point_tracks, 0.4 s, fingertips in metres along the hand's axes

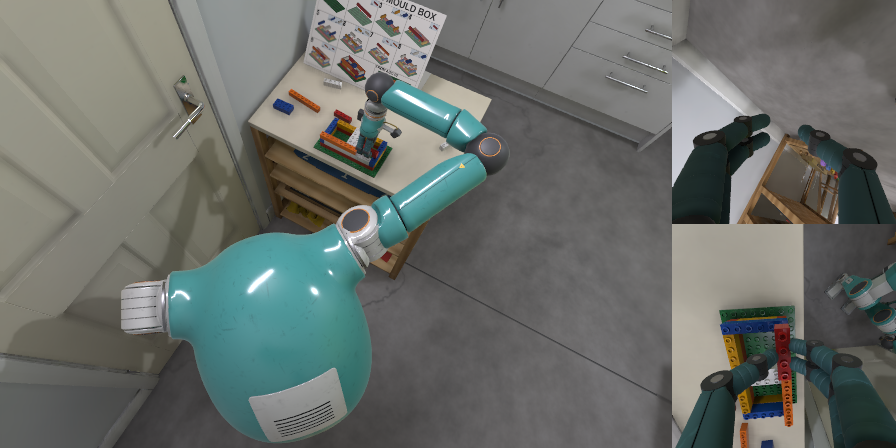R 96 -225 1160, -4 45 89, -50 76 -41, 9, tips 0 -14 144, 12 13 146, -12 13 146. L -452 575 1480, -9 95 30, 84 -9 53, 30, tips 0 24 146, 12 -23 147, -12 -23 147. Base. Camera 1828, 2 -40 -91
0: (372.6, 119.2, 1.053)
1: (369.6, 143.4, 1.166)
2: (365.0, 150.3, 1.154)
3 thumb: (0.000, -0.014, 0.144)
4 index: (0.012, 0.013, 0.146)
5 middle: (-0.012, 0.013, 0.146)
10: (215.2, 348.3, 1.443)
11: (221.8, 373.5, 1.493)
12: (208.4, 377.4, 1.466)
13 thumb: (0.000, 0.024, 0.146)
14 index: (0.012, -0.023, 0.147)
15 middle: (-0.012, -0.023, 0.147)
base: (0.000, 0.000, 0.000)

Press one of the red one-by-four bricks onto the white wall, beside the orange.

0: (372.3, 119.9, 1.055)
1: (368.7, 145.1, 1.167)
2: (365.6, 149.7, 1.159)
3 thumb: (0.000, 0.007, 0.134)
4 index: (0.012, -0.005, 0.138)
5 middle: (-0.012, -0.005, 0.138)
10: (215.2, 348.3, 1.443)
11: (221.8, 373.5, 1.493)
12: (208.4, 377.3, 1.466)
13 thumb: (0.000, 0.024, 0.145)
14 index: (0.012, -0.023, 0.146)
15 middle: (-0.012, -0.023, 0.146)
